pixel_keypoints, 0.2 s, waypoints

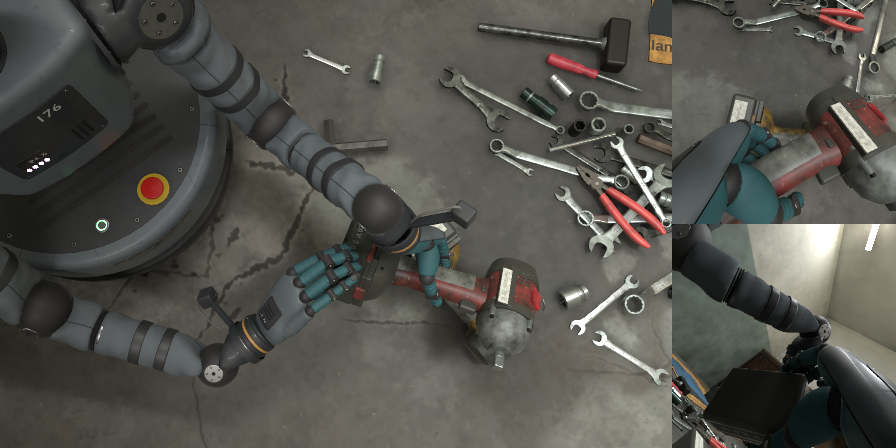R 5 71 917, 85 -30 43, 17 -62 -77, 86, tips 14 -3 126, 22 98 126, 4 98 126, -12 98 121, -27 96 106. L 154 99 936, 27 87 42, -35 49 -80, 41, tips 17 -24 123, 17 -86 125, 2 -74 126, -13 -69 122, -28 -70 109. Camera 1114, -1 -19 -98

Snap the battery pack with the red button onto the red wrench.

R429612500497601504510535495t502490497i500504499m500504499r500505500l499506497 L583491493598610498605583486t502468487i503532494m502513496r500500500l500501500
